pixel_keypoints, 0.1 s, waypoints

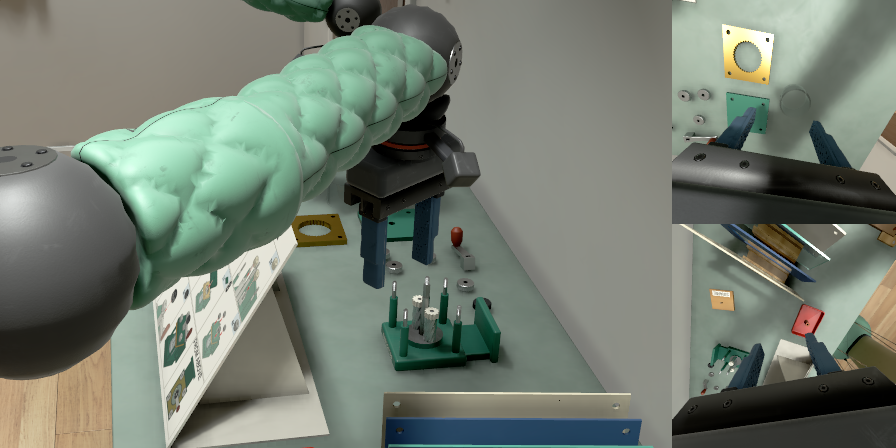R 61 36 1079, -3 88 47, -72 31 -63, 58. L 22 -140 1812, -2 89 46, -10 -46 88, 76. Camera 845, 2 -89 -46

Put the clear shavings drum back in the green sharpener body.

R568386500 L511283518504368517513403519
